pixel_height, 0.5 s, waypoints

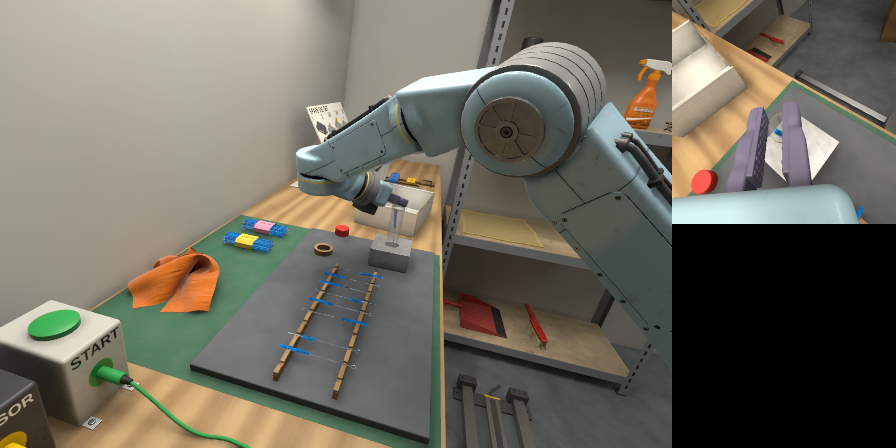R 148 214 660, 81 36 46, 50 -1 -87, 14. Base. Camera 364, 4 39 92, 100 -10 0

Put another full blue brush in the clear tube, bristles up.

R399198156498504511500 B500500500
